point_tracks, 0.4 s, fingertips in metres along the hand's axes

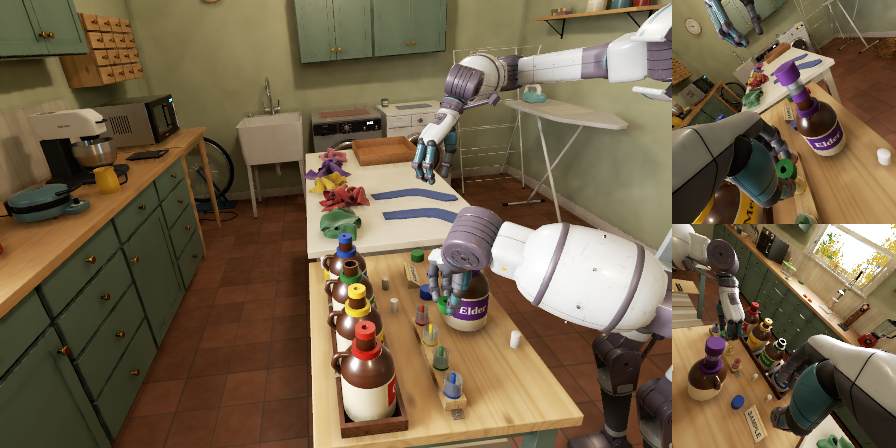R 274 -136 1062, 8 90 42, -83 29 -47, 41, tips 22 27 153, 34 89 155, 9 88 154. L 245 169 862, 5 89 45, 16 43 -89, 28, tips 22 -35 153, 34 -84 154, 8 -82 154. Camera 664, -8 -90 -42
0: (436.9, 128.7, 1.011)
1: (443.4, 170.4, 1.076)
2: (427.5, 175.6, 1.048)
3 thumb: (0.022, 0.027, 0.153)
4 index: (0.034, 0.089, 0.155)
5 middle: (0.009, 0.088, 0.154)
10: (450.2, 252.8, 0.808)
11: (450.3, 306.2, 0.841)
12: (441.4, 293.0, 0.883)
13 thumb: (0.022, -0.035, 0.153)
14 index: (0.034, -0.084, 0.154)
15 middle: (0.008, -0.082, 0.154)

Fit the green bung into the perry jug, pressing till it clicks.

0: (436.9, 128.6, 1.011)
1: (443.4, 170.4, 1.076)
2: (427.5, 175.6, 1.048)
10: (415.9, 220.2, 0.817)
11: (414.5, 271.9, 0.859)
12: (408.2, 263.8, 0.887)
13 thumb: (0.023, -0.052, 0.149)
14 index: (0.033, -0.076, 0.152)
15 middle: (0.008, -0.074, 0.151)
